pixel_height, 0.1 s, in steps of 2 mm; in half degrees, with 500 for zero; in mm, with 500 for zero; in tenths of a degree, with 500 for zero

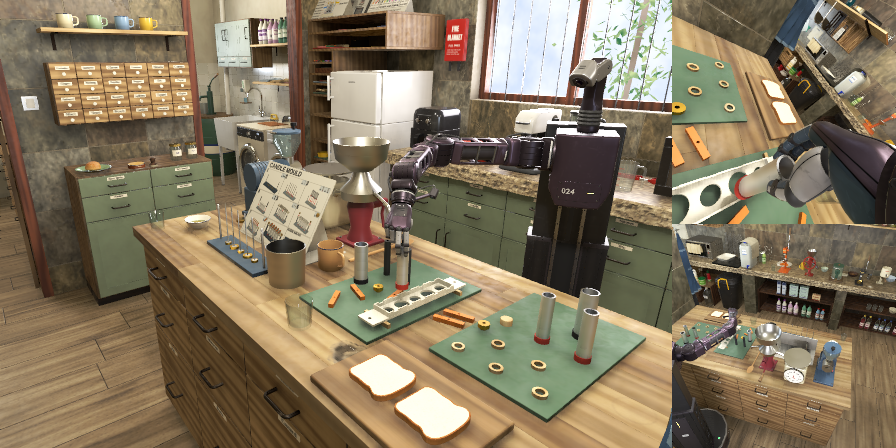R 169 461 1111, 1 100 0, -28 0 -96, 21, tips 12 21 104, 22 54 105, 5 55 105, -9 36 47, -18 35 43. Base. Camera 1537, 0 33 94, 100 1 0

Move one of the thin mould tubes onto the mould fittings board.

R384250534500502501485t505534485i496483493m499482491r500500500l500500500 B500500500
